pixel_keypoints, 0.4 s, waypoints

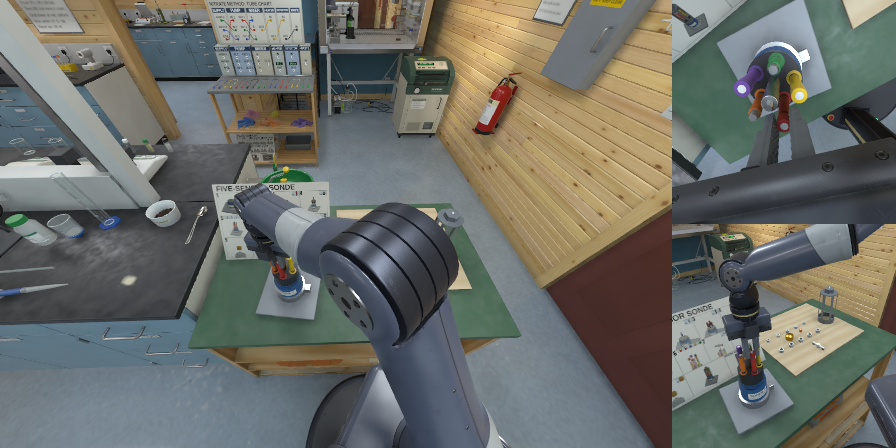R -161 107 625, 1 66 75, 97 17 -16, 15. Base. Head 33 49. Camera 775, 0 -66 -75

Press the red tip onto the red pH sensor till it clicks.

R433520514439558510445560514 B500500500 E499500
